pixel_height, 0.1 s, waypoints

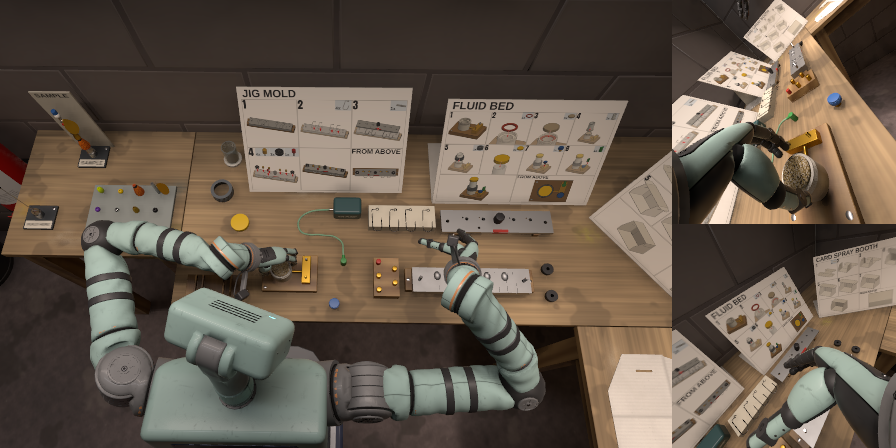R 214 909 337, -49 60 63, 87 39 31, 81, tips 13 -10 103, 18 89 104, 3 90 105. L -143 1107 336, 2 100 1, -89 2 -45, 54, tips 12 -6 104, 20 -73 105, 5 -73 105. Base. Camera 1187, 0 93 38, 100 0 0

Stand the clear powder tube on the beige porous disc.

R441237279500500500500 L269262096501493498507t500504500i500496500m500495500 B500499500
